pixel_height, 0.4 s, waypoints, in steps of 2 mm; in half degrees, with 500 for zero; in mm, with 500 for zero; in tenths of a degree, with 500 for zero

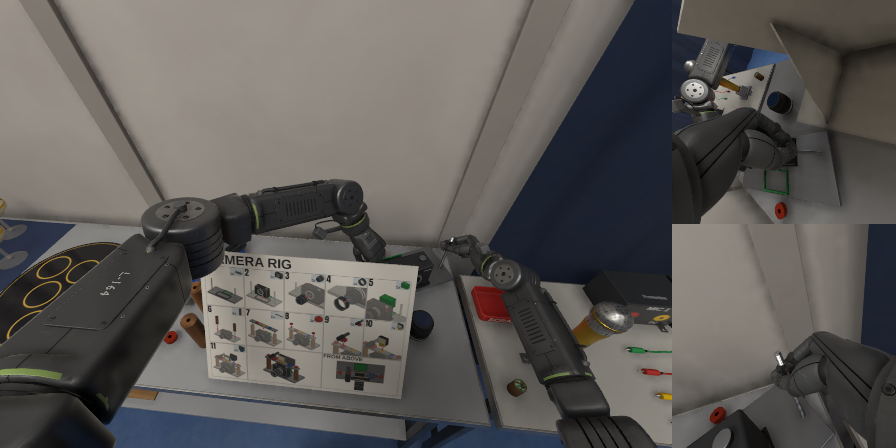R 300 562 494, -70 54 47, 55 0 83, 0, tips 13 37 103, 19 40 105, 5 36 104, -8 36 47, -18 35 43. L 69 537 409, -5 98 22, -77 -18 61, 0, tips 20 -39 103, 20 -47 106, 5 -39 101, -9 -36 47, -18 -35 43. Base. Camera 1467, 0 70 72, 100 0 0

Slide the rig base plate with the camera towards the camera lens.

R450242453500503500500t502520490i497489495m499493494r500500500l500500501 L371264466500502500501t495483491i497512495m500501499r500500500l500500500 B500500501
